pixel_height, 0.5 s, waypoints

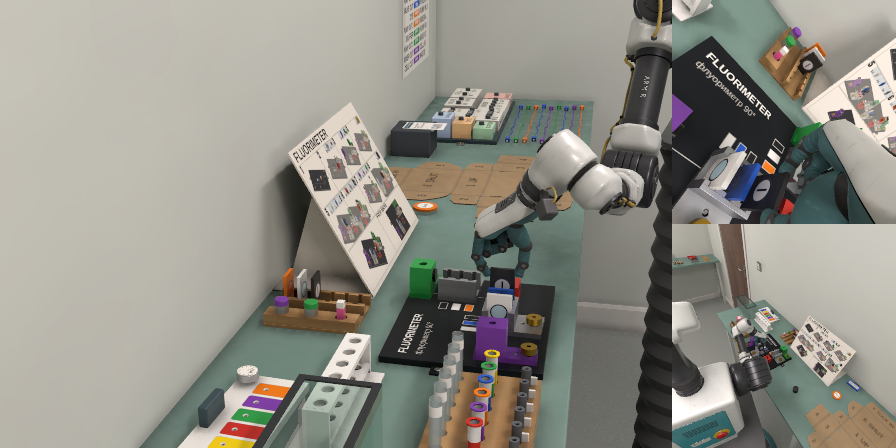R 256 579 1377, 14 97 20, -95 8 30, 22, tips 15 21 124, 15 71 125, 7 45 62, -10 42 56, -22 41 51. Base. Camera 670, -1 34 94, 100 3 0

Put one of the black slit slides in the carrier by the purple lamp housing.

R501283065500500500485t501511498i501489498m500500500r500500500l500500500
